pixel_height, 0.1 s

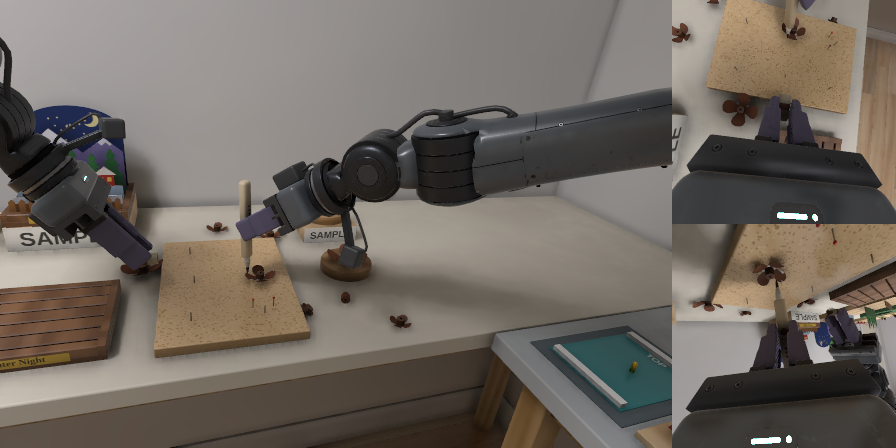R -90 257 541, -73 59 34, -43 0 -90, 15. L -229 284 490, 59 79 20, 32 0 -95, 16. Base. Camera 354, 4 41 91, 100 -10 0

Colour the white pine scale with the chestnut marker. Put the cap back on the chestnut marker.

R253227094500500500485 L136251070500500500484 B500500500
